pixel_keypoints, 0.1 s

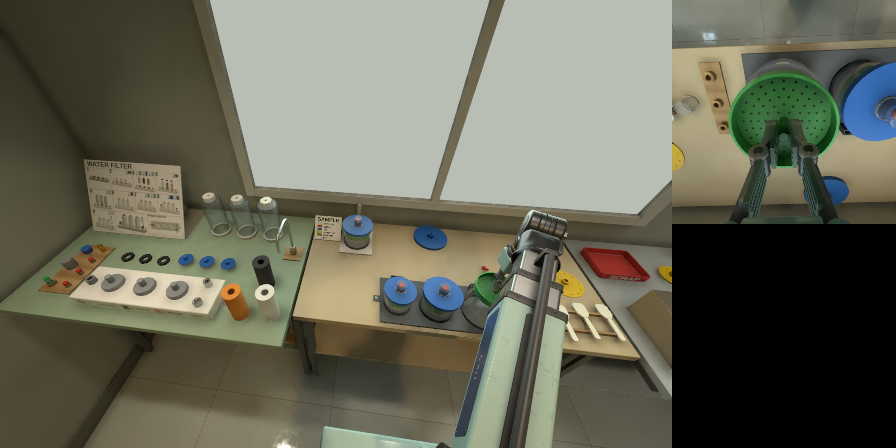R 471 180 762, 0 73 68, -99 -8 9, 11. Base. Camera 801, 0 -74 -67

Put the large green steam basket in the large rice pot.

R680553506665594506657593505 B500500500
